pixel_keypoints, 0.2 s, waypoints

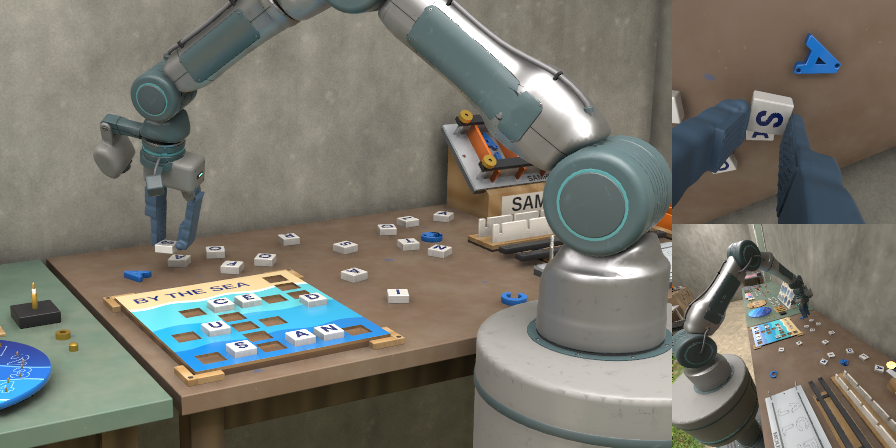R -269 19 1736, -9 85 52, -94 -25 24, 28. Base. Camera 528, 0 -97 -26

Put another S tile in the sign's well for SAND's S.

R346415492355518493344513491 B500500500
